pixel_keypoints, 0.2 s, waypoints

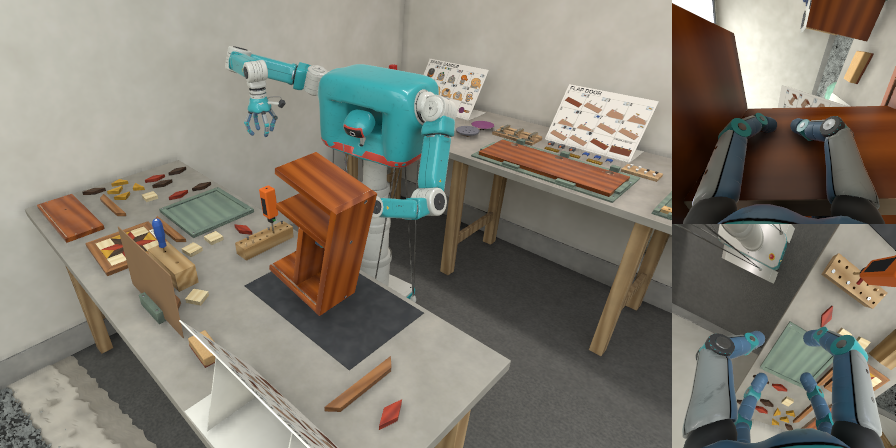R -272 -343 1757, 2 84 53, -87 28 -41, 59, tips 0 -36 123, 36 0 123, 0 36 123, -37 0 123. L -54 32 1300, -70 39 -60, -58 19 79, 22, tips 0 19 121, 19 0 122, 0 -17 121, -16 0 121. Base. Camera 967, -2 -85 -52

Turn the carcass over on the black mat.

R422310501436355502414362499t500500500m500501500r500500500 L508488503475512497482514508t500471478i458500460m500537465r536500465 B500500500
